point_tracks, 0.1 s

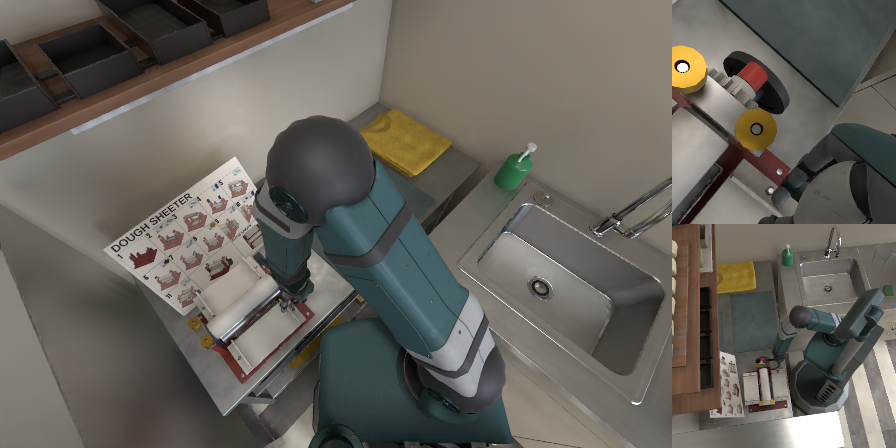R -126 220 782, -44 77 47, 62 -12 78, 4, tips 15 32 124, 16 61 125, 6 42 71. Base. Camera 917, 0 -53 -85
0: (305.3, 274.1, 0.726)
1: (284.5, 306.5, 0.773)
2: (291.2, 303.4, 0.792)
3: (0.015, 0.032, 0.124)
4: (0.016, 0.061, 0.125)
5: (0.006, 0.042, 0.071)
base: (0.000, 0.000, 0.000)

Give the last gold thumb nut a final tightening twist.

0: (304.6, 269.5, 0.702)
1: (283.1, 303.3, 0.748)
2: (290.2, 300.1, 0.767)
3: (0.015, 0.033, 0.124)
5: (0.006, 0.043, 0.073)
